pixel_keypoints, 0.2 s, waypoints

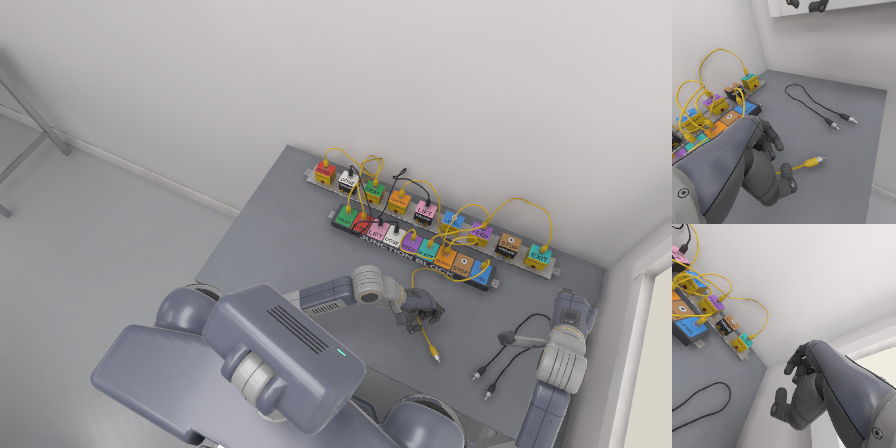R 499 202 1010, 42 29 86, 28 -94 18, 11, tips 18 28 107, 17 65 108, 6 44 74, -10 40 66, -22 39 60. L 226 261 1165, 23 79 58, -90 40 -19, 10, tips 17 -29 106, 17 -65 108, 6 -43 74, -10 -40 66, -22 -39 60. Base. Camera 1236, -3 -49 -87

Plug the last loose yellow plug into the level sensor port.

R725625500724648500726624501t500499500i500500500m500500500r500500500l500500500 L584614521585668516597658517t499500500i500500499m500500501r500500500l501499499 B500500500
